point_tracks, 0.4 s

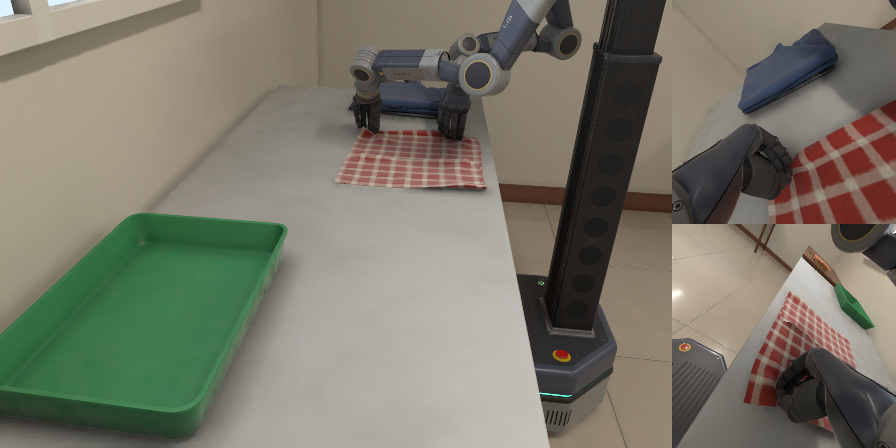R 333 -241 1567, 0 88 47, -28 45 -85, 0, tips 15 45 120, 21 57 123, 4 59 124, -12 58 122, -28 59 109. L 107 -261 1601, 6 88 47, -5 47 -88, 0, tips 15 -44 121, 21 -58 124, 4 -59 124, -13 -57 122, -27 -59 109. Base. Camera 531, 0 -88 -47
0: (461.7, 90.5, 1.511)
1: (457.6, 133.1, 1.576)
2: (456.9, 135.4, 1.559)
3: (0.015, 0.045, 0.120)
4: (0.021, 0.057, 0.123)
5: (0.004, 0.059, 0.124)
6: (-0.012, 0.058, 0.122)
7: (-0.028, 0.059, 0.109)
10: (372.4, 86.3, 1.545)
11: (373.7, 130.3, 1.593)
12: (373.6, 128.0, 1.610)
13: (0.015, -0.044, 0.121)
14: (0.021, -0.058, 0.124)
15: (0.004, -0.059, 0.124)
16: (-0.013, -0.057, 0.122)
17: (-0.027, -0.059, 0.109)
base: (0.000, 0.000, 0.000)

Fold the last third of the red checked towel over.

0: (461.6, 90.7, 1.512)
1: (457.6, 133.3, 1.576)
2: (456.8, 135.6, 1.559)
3: (0.016, 0.052, 0.119)
4: (0.020, 0.052, 0.123)
5: (0.004, 0.056, 0.124)
6: (-0.012, 0.054, 0.122)
7: (-0.028, 0.057, 0.109)
10: (372.4, 86.8, 1.546)
11: (373.7, 130.8, 1.593)
12: (373.6, 128.4, 1.611)
13: (0.017, -0.052, 0.119)
14: (0.021, -0.050, 0.122)
15: (0.004, -0.055, 0.123)
16: (-0.013, -0.054, 0.122)
17: (-0.027, -0.057, 0.109)
